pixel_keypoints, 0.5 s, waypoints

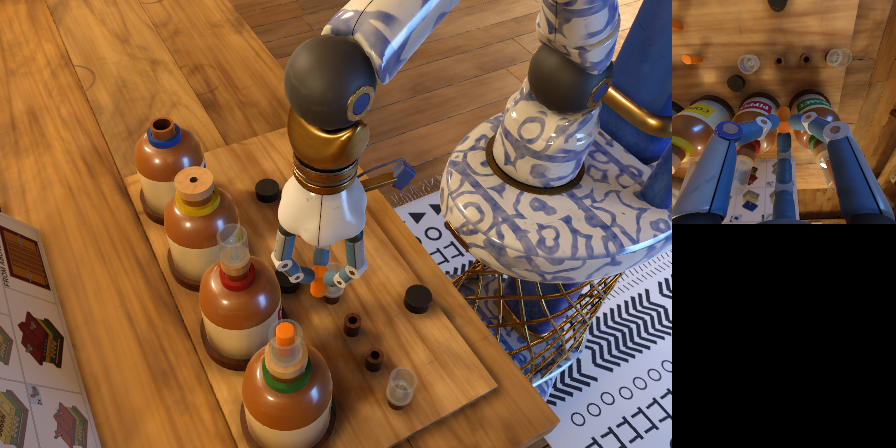R -19 50 661, -5 65 76, -8 75 -65, 13, tips 0 -15 146, 13 7 146, -12 7 146. Base. Camera 744, 5 -64 -76

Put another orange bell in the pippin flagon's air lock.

R427348408433471416431492428t500508496i490494495m510494494
